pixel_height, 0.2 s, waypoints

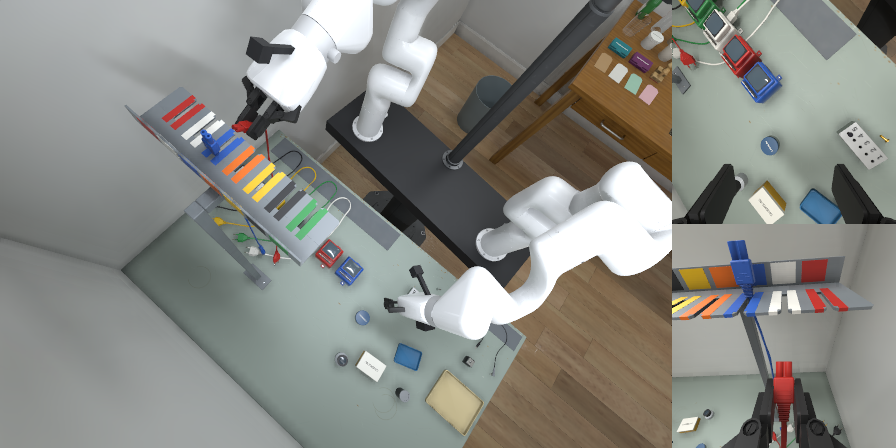R -86 477 323, -59 39 -71, -76 6 65, 18. L 296 910 50, -27 94 21, 96 24 17, 89. Camera 1115, 11 95 29, 99 -11 0

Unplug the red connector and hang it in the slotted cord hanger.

R235096685487501515482 L401300205
